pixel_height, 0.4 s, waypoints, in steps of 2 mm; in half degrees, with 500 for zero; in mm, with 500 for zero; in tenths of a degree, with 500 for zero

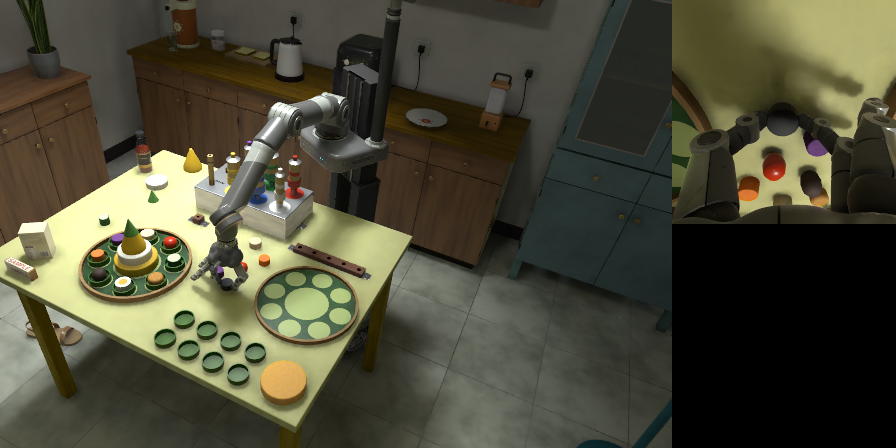R -285 1256 1290, -6 100 2, -94 -6 33, 38, tips 0 -33 176, 30 108 170, 0 28 177, -30 114 166. Base. Camera 2133, 5 60 80, 100 -8 0

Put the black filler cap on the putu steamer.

R225261469500504500485t500513497i500499500m500480493r500487507 B500500500
